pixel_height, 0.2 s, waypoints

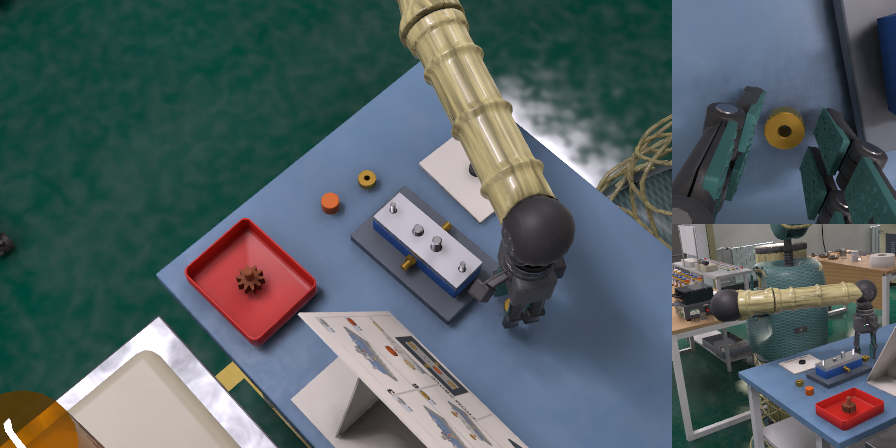R 204 1325 530, 1 100 0, -21 0 98, 38. Camera 1360, -4 89 44, 100 4 0

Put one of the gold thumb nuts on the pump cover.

R514303023500500500500
